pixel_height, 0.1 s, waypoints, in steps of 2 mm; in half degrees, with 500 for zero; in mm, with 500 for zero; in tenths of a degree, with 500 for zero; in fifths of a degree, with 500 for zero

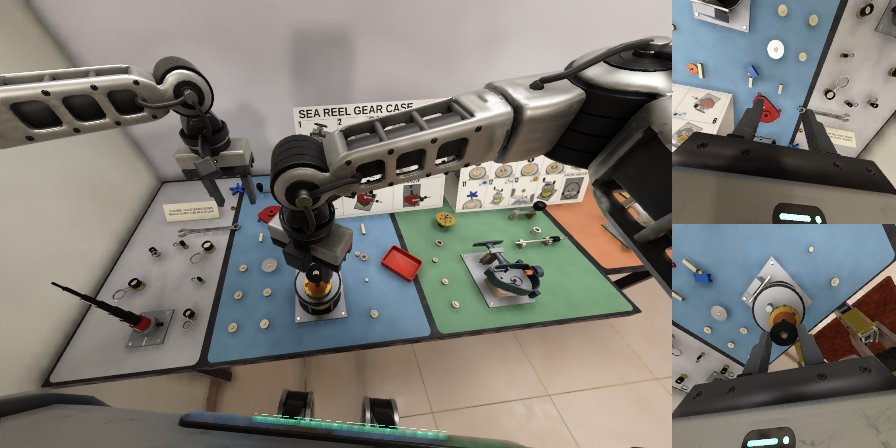R -36 354 191, 0 100 0, 89 0 -45, 37. L -208 324 340, 0 100 0, -99 0 -11, 55. Base. Head 4 50. Camera 1305, 0 77 64, 100 0 0

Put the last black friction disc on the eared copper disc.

R315272471500501500490 L235198491500502500500 B501500500 E498499
